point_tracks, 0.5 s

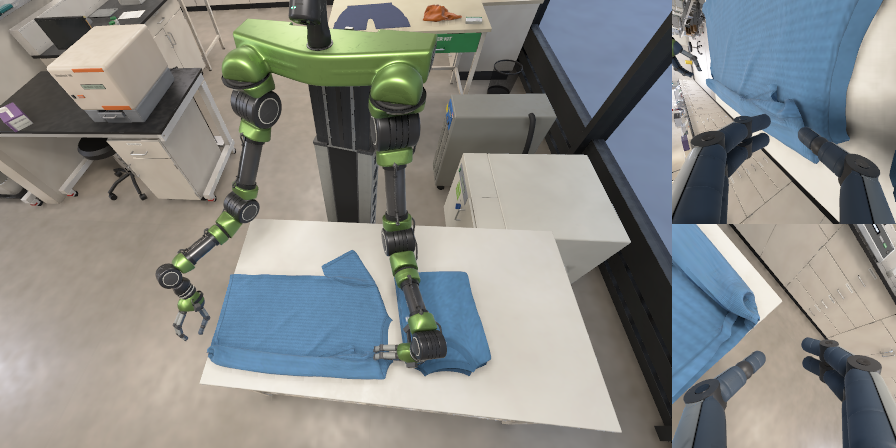R -524 398 1094, 1 100 6, -69 5 -72, 40, tips 0 -29 146, 12 27 147, -12 28 147. L 154 441 1006, -68 35 64, 72 43 54, 30, tips 0 24 145, 12 -23 146, -12 -23 146. Base. Camera 1960, -8 -56 -83
0: (190.3, 299.7, 1.088)
1: (199.8, 329.6, 1.116)
2: (182.9, 334.6, 1.073)
3: (0.000, -0.029, 0.146)
4: (0.012, 0.027, 0.147)
5: (-0.012, 0.028, 0.147)
10: (411.2, 351.9, 0.929)
11: (385.6, 355.9, 1.019)
12: (376.1, 353.0, 0.992)
13: (0.000, 0.024, 0.145)
14: (0.012, -0.023, 0.146)
15: (-0.012, -0.023, 0.146)
base: (0.000, 0.000, 0.000)

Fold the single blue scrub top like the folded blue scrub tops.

0: (188.5, 295.6, 1.072)
1: (199.2, 325.4, 1.104)
2: (179.9, 329.6, 1.070)
3: (0.000, -0.031, 0.146)
4: (0.012, 0.029, 0.147)
5: (-0.012, 0.029, 0.147)
10: (406.4, 349.8, 0.925)
11: (383.5, 354.5, 1.019)
12: (372.9, 351.6, 0.995)
